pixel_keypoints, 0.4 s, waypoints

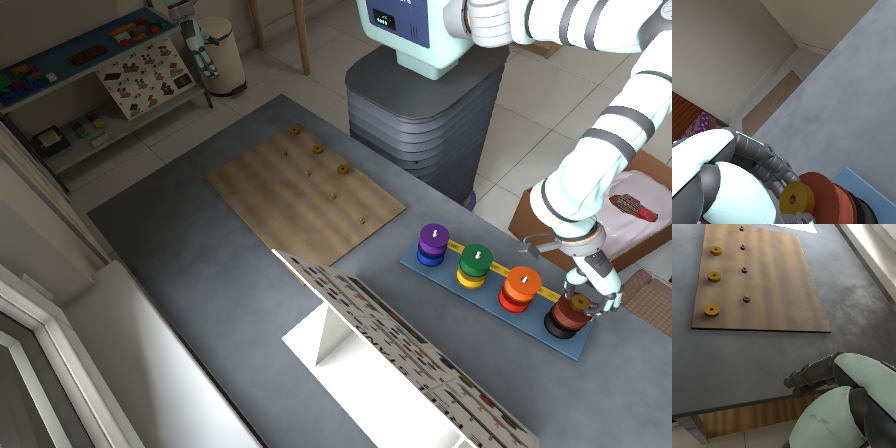R -319 -439 1111, 37 26 89, 5 95 -29, 81, tips 13 -10 103, 18 89 104, 3 90 105. L 401 126 687, 8 60 80, -72 -52 46, 20, tips 13 -23 104, 20 -57 105, 6 -56 104. Base. Camera 1500, -7 -60 -80

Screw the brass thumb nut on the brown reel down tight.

Rt500500500i500500500m500500500 L778558498741604497746625502t500489497i499507498m500502499 B500500500
